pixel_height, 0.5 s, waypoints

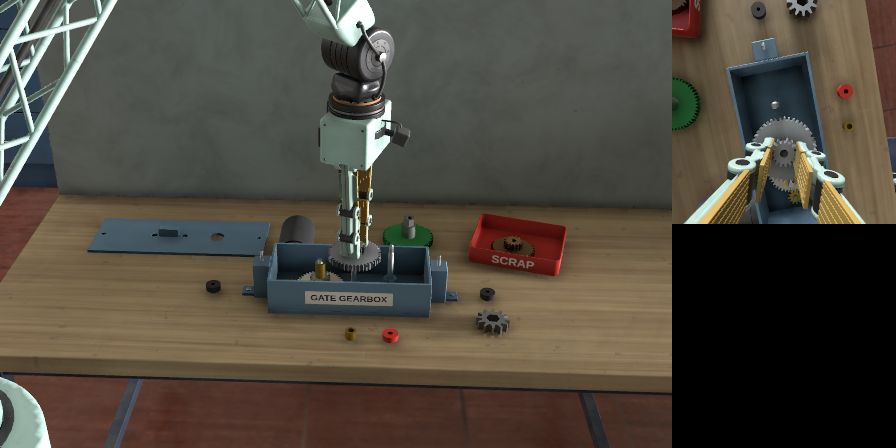R 36 765 1281, 0 100 0, -36 0 -93, 29. Base. Camera 884, 0 50 87, 100 -1 0

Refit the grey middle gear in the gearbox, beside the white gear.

R353244104500499500494 B500500500
